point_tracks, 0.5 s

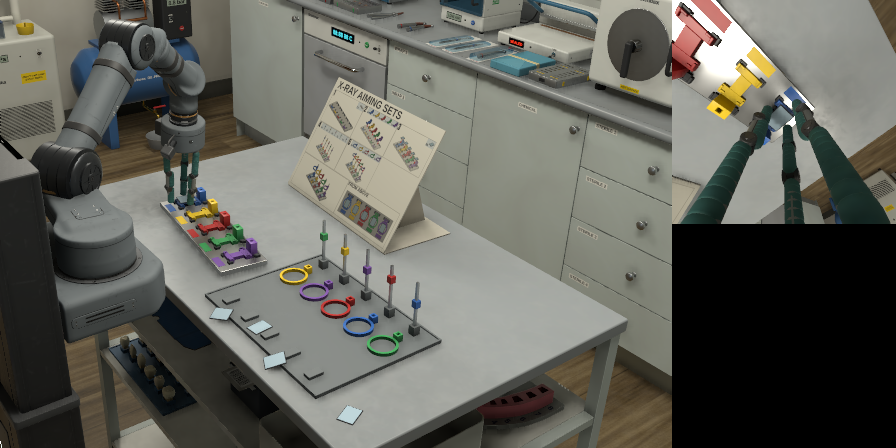R -369 -69 2060, -11 84 53, -87 18 -46, 37. Base. Camera 951, 2 -88 -47
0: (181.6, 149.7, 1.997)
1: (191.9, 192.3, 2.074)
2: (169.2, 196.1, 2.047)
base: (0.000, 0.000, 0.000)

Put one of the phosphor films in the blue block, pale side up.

0: (180.4, 149.7, 2.001)
1: (192.8, 193.0, 2.074)
2: (171.4, 197.5, 2.048)
